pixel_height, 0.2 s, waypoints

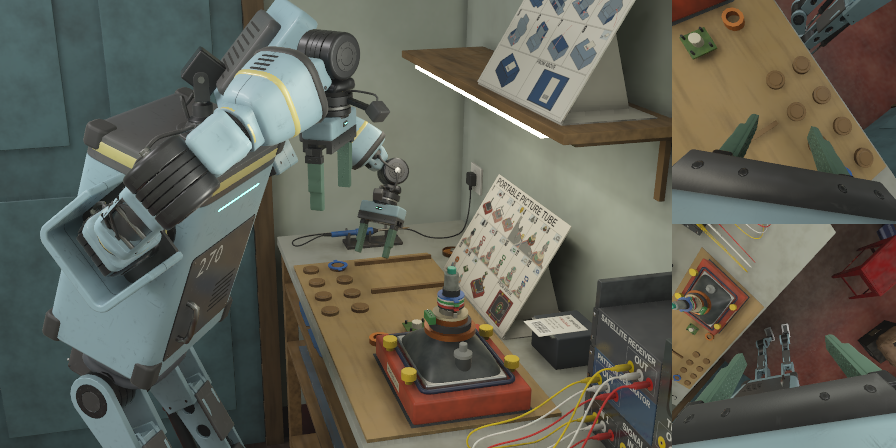R -14 400 1251, 0 100 0, -34 0 -94, 110. L 78 804 2008, -27 87 -41, -84 -1 54, 69. Base. Camera 926, -1 34 94, 100 2 0

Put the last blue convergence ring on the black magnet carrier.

R331189526 L361249105500500500500
